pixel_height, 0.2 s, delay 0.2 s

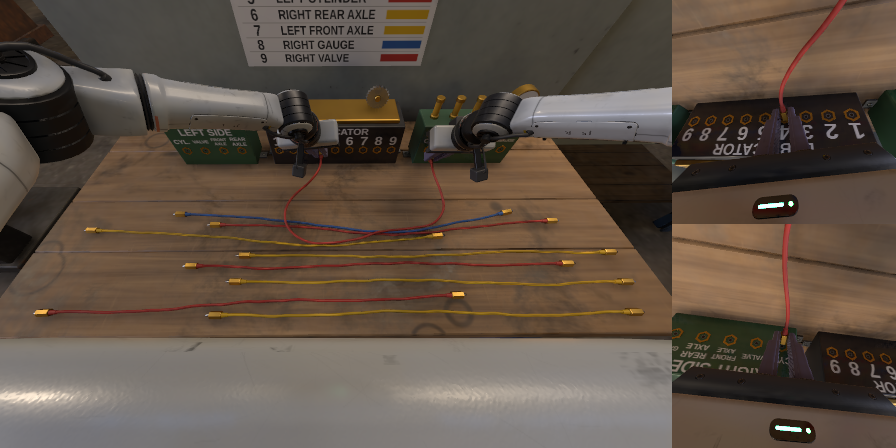R 265 453 513, -2 82 57, -100 -2 -1, 14. L -44 452 527, 11 81 58, -99 12 2, 14. Base. Head 0 57. Camera 518, 0 84 54, 100 0 0

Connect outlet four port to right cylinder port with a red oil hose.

R431153066490500500486 L319152065499500500486 B500500500 E500500
